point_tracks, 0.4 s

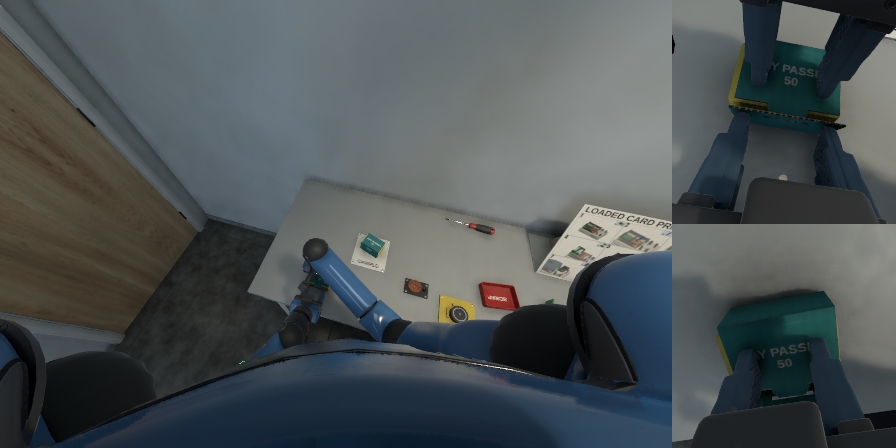R -59 198 850, 0 54 84, 95 25 -16, 38. L -75 249 832, 23 -28 93, 96 25 -16, 50. Base. Camera 878, 0 -54 -84
0: (317.0, 263.6, 0.749)
1: (311.9, 273.9, 0.855)
2: (326.6, 278.4, 0.846)
10: (302.5, 312.3, 0.720)
11: (323.4, 294.0, 0.826)
12: (305.4, 288.4, 0.837)
base: (0.000, 0.000, 0.000)

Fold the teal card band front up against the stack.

0: (316.7, 264.5, 0.749)
1: (311.6, 274.7, 0.855)
2: (326.3, 279.2, 0.845)
10: (303.6, 309.0, 0.724)
11: (324.3, 291.1, 0.830)
12: (306.3, 285.5, 0.842)
